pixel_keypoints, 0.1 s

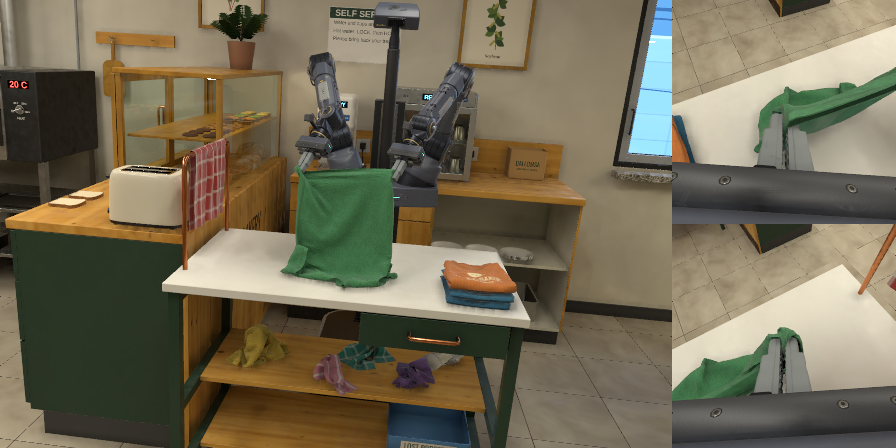R -113 -179 1916, -42 80 -42, -85 -18 50, 3. L 185 -150 1888, -46 80 -39, -81 -20 55, 3. Base. Camera 1452, 6 -96 -27

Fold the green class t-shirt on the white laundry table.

R481384514469428517461426520 L572396515555438517559439520
